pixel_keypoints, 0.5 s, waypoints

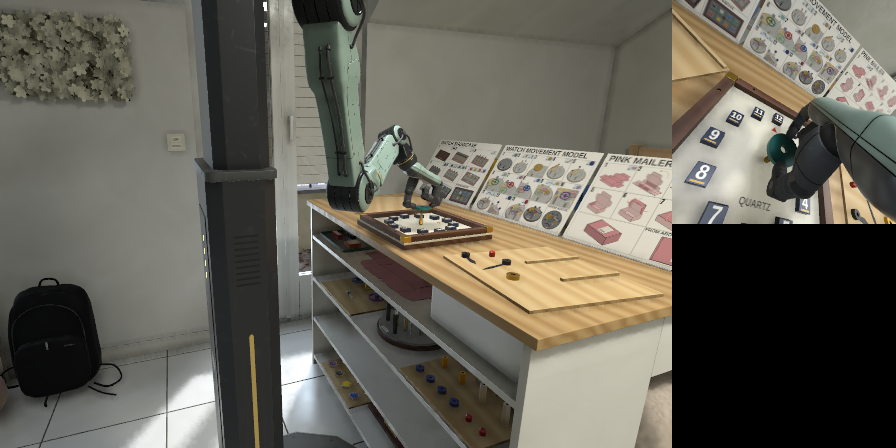R 287 -48 1342, 0 97 25, 98 -5 19, 28, tips 22 24 129, 23 88 130, 8 54 76, -14 51 68. Base. Camera 371, 0 -97 -25

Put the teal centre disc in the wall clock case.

R587428500580482503589482501t502518494i503483494m500499501r500500500 B500500500
